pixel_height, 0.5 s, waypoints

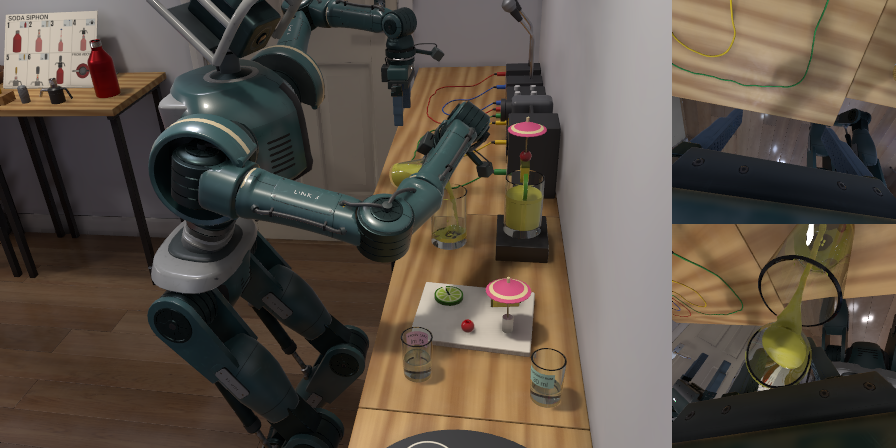R 131 594 1257, -33 72 61, -40 48 -78, 55. L 114 560 1531, 0 100 0, -24 0 -97, 110. Base. Camera 742, -4 49 87, 100 8 0

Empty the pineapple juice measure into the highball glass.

R421168154514500520489 L402111182 B500500500
